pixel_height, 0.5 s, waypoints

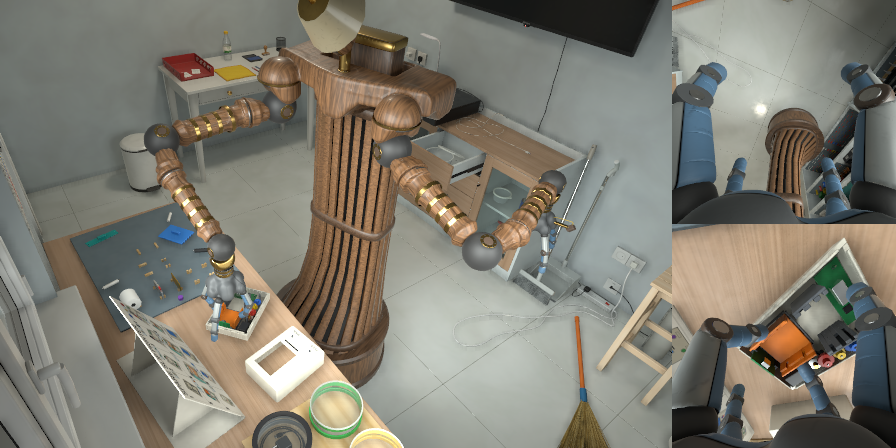R -289 1225 1061, 0 100 -1, 98 0 -22, 69, tips 0 -44 179, 116 0 177, 0 45 178, -115 0 177. L 749 1068 1276, 0 100 0, 23 0 -97, 195, tips 0 110 179, 110 0 179, 0 -110 179, -110 0 179. Base. Camera 1279, 4 62 79, 100 -6 0

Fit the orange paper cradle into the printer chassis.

R228310051501500499502t500499500i501500500m500501500r500500500 L524247211500500500500 B500500500
